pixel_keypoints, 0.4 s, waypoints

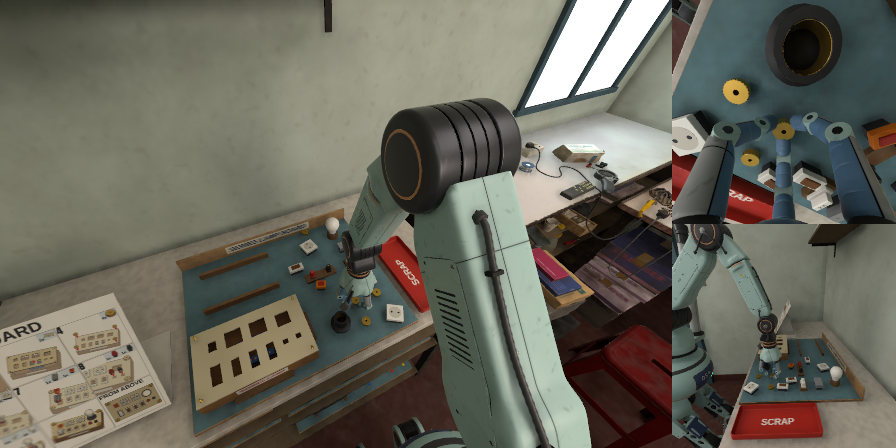R 58 223 769, 0 71 70, -59 -56 58, 18, tips 0 -17 146, 14 8 146, -16 9 146. Base. Camera 732, 0 -71 -70

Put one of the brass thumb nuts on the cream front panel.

R515573423517613442509608423t500512494i485492491m517490490 B500500500
